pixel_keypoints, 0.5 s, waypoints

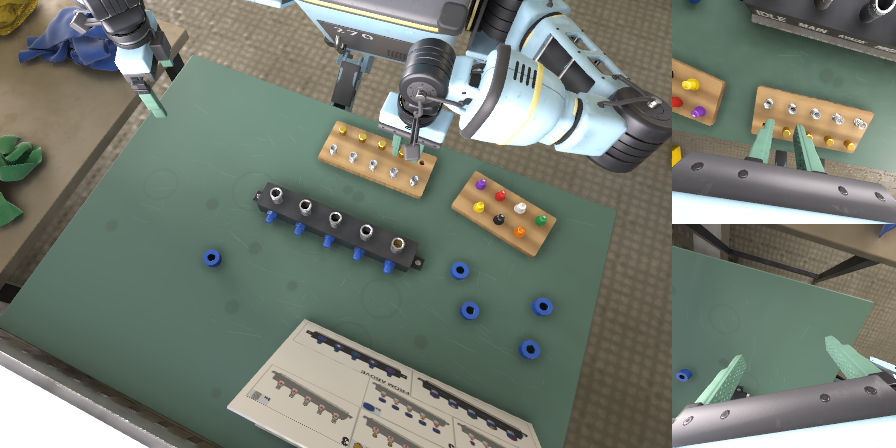R -328 -263 792, 2 37 93, -5 -93 37, 110. L 133 -135 785, 2 37 93, -91 -38 17, 28. Base. Camera 1628, -1 -37 -93

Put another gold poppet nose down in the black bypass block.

R298218500 L577324574556374564579386565 B500500500
